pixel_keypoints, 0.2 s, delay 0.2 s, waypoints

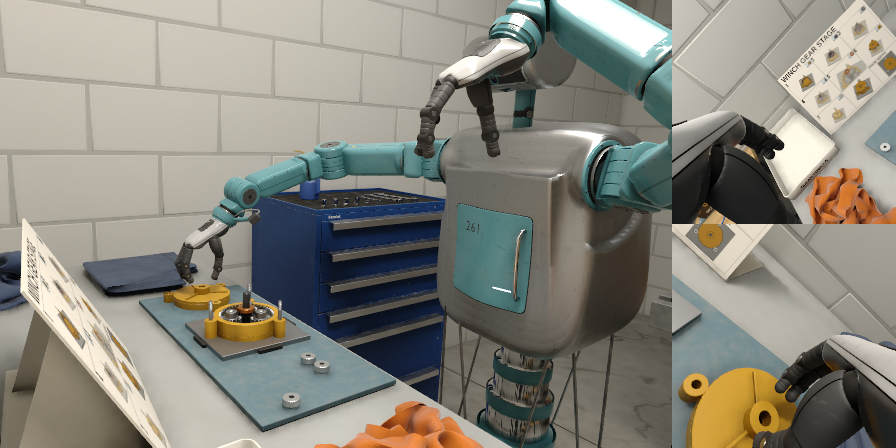R -319 124 1198, -3 98 18, -86 6 -50, 43, tips 15 18 124, 21 76 125, 4 76 125. L 159 -98 643, -4 98 18, 87 -5 49, 96, tips 15 12 123, 21 -106 124, 4 -106 125. Base. Camera 1226, 4 -98 -18

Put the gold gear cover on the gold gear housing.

R366513502380584503352589500t500500500i500499500m500500500 L630240502655387501588384501 B500500500
